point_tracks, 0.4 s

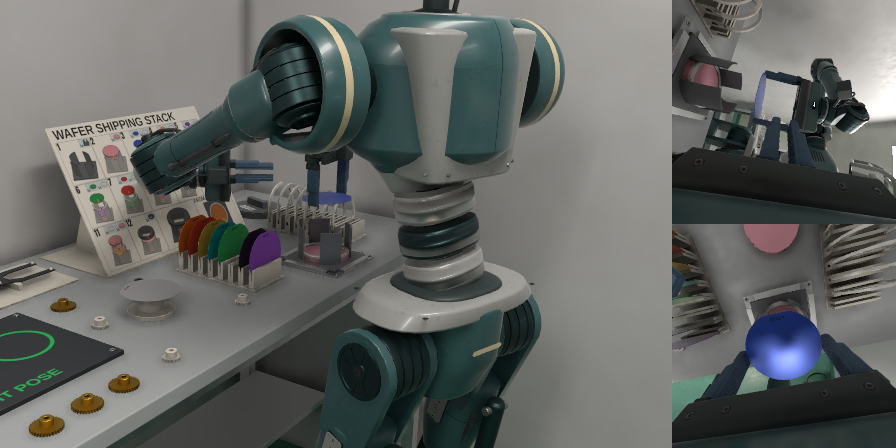R -16 -60 1557, -5 95 30, 50 -24 83, 99. L -136 -103 1536, 100 1 8, 3 -96 -29, 12. Base. Camera 533, 4 -96 -29
0: (329.5, 134.1, 1.521)
1: (311.2, 199.6, 1.508)
2: (341.6, 187.2, 1.607)
10: (204.9, 170.3, 1.526)
11: (266.3, 163.0, 1.531)
12: (266.3, 178.8, 1.541)
base: (0.000, 0.000, 0.000)

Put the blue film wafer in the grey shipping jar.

0: (329.7, 158.4, 1.534)
1: (310.3, 223.1, 1.524)
2: (339.9, 209.6, 1.620)
10: (205.0, 170.2, 1.527)
11: (266.4, 163.0, 1.532)
12: (266.4, 178.8, 1.541)
